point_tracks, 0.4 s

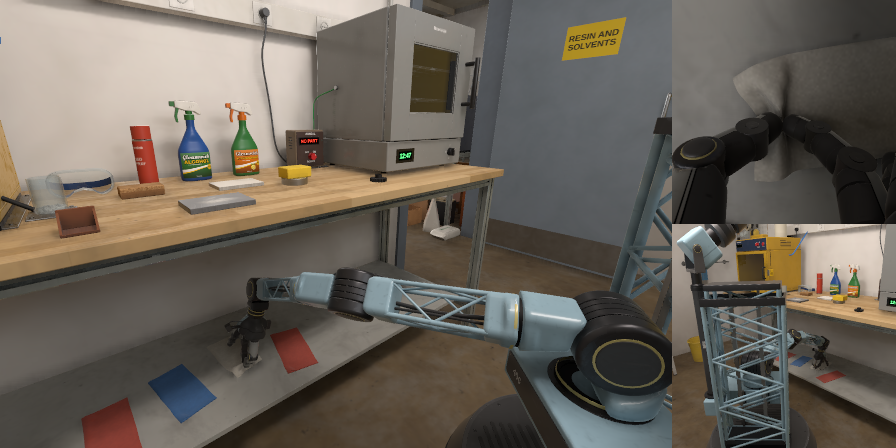R -330 495 1184, -24 96 16, -52 -26 81, 0, tips 0 -14 176, 30 109 170, 0 8 179, -30 109 168. Camera 1053, 0 -95 -30
0: (251.4, 328.4, 1.165)
1: (245.8, 359.8, 1.176)
2: (244.2, 356.5, 1.193)
3: (0.000, -0.014, 0.176)
4: (0.030, 0.109, 0.170)
5: (0.000, 0.008, 0.179)
6: (-0.030, 0.109, 0.168)

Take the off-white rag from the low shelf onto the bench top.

0: (251.1, 326.4, 1.161)
1: (245.5, 357.9, 1.172)
2: (243.9, 354.5, 1.189)
3: (0.000, -0.002, 0.171)
4: (0.030, 0.106, 0.171)
5: (0.000, -0.011, 0.170)
6: (-0.030, 0.098, 0.176)
